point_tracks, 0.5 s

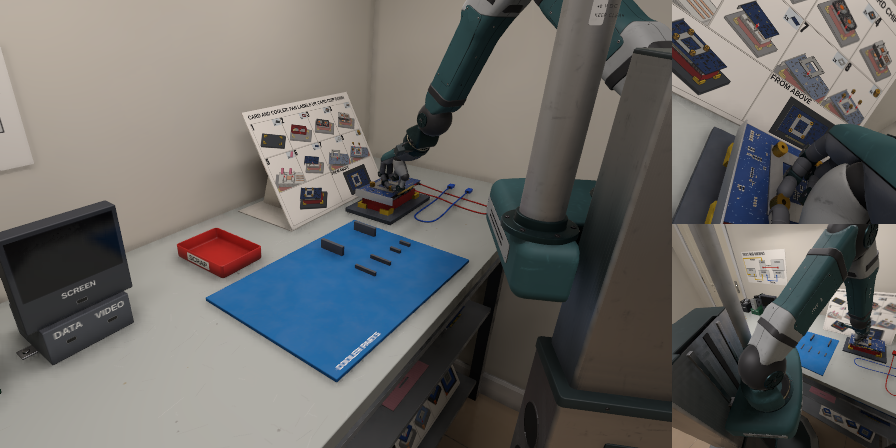R 144 -87 1148, -2 90 44, -49 -39 78, 2, tips 17 34 107, 19 57 109, 7 44 70. Base. Camera 478, 2 -90 -43
0: (394.3, 144.2, 1.096)
1: (393.1, 190.7, 1.140)
2: (388.2, 188.0, 1.156)
3: (0.017, 0.034, 0.107)
4: (0.019, 0.057, 0.109)
5: (0.007, 0.044, 0.070)
base: (0.000, 0.000, 0.000)

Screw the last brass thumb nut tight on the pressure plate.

0: (394.4, 144.2, 1.096)
1: (393.7, 191.0, 1.138)
2: (387.8, 187.8, 1.158)
3: (0.015, 0.032, 0.106)
4: (0.023, 0.061, 0.109)
5: (0.007, 0.044, 0.069)
